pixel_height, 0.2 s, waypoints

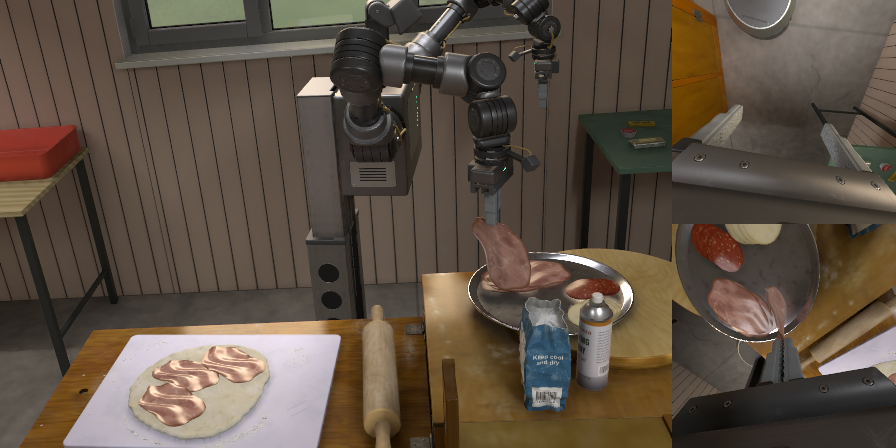R 253 655 1354, 0 100 0, -52 0 -85, 3. L 550 671 2165, 0 100 0, 20 0 98, 110. Base. Camera 978, -4 43 90, 100 9 0

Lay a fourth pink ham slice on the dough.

R458231318500523501497 L541097308500500500500 B500500500
